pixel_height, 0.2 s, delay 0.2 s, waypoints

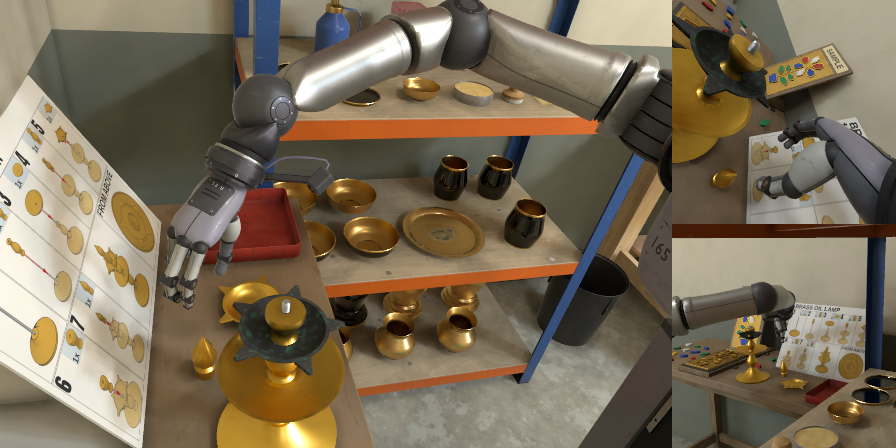R -104 412 428, -12 99 -6, -45 -11 -88, 52, tips 13 7 104, 20 71 105, 5 71 105, -8 34 55. Base. Camera 578, 6 60 80, 99 -10 0

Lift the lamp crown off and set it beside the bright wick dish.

R253252246492505512501t500500500i500500500m500500500r500500500 B500501500
